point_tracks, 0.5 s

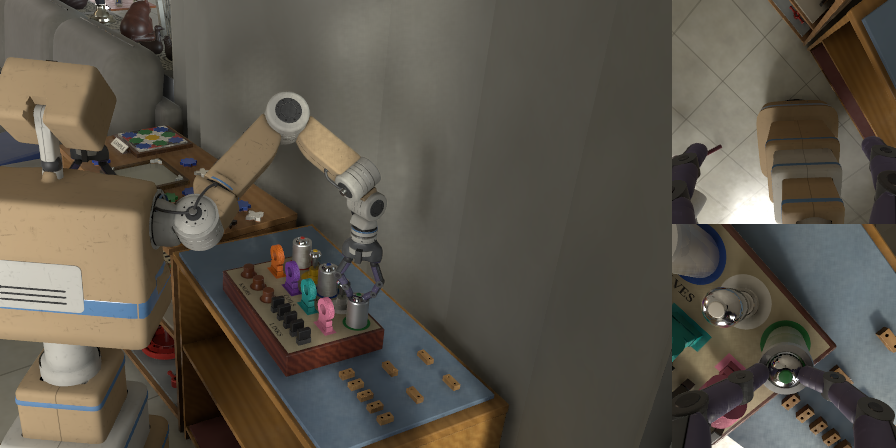R 52 162 1716, -6 89 46, 96 19 -22, 23, tips 0 -21 144, 0 19 144. L -612 -75 1865, -6 89 46, 100 8 -2, 126, tips 0 75 146, 0 -74 147. Base. Camera 1079, 6 -89 -46
0: (361.5, 247.6, 1.661)
1: (348.4, 290.6, 1.721)
2: (366.4, 294.5, 1.711)
3: (0.000, -0.021, 0.144)
4: (0.000, 0.019, 0.144)
10: (88.4, 149.1, 1.810)
11: (121.4, 195.6, 1.863)
12: (64.1, 191.1, 1.866)
13: (0.000, 0.075, 0.146)
14: (0.000, -0.074, 0.147)
base: (0.000, 0.000, 0.000)

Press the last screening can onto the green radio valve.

0: (362.6, 238.8, 1.650)
1: (348.9, 282.3, 1.710)
2: (368.3, 286.4, 1.699)
3: (0.000, -0.022, 0.146)
4: (0.000, 0.022, 0.147)
10: (88.9, 148.8, 1.810)
11: (121.8, 195.5, 1.863)
12: (64.5, 190.9, 1.866)
